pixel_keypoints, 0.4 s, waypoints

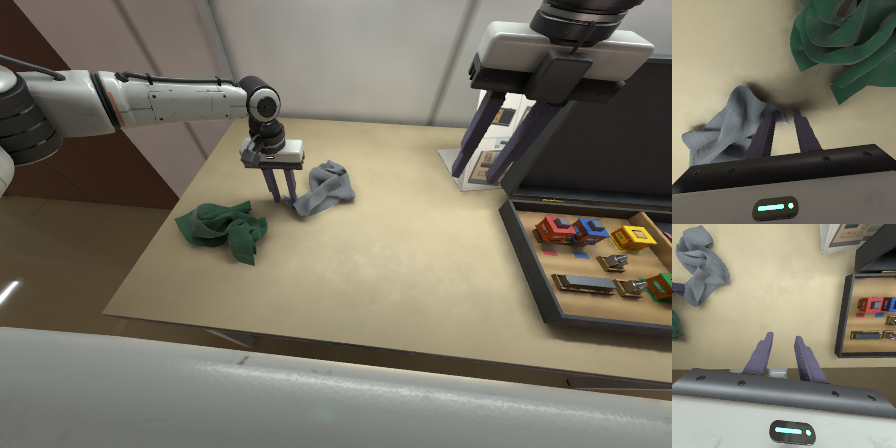R 215 -83 344, 0 58 81, 96 22 -15, 40. L -138 -73 611, 0 58 82, -100 -4 3, 34. Base. Head 6 54. Camera 1269, 0 -58 -81

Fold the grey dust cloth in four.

R693292502 L439407506441459504458460504 B500500500 E500500
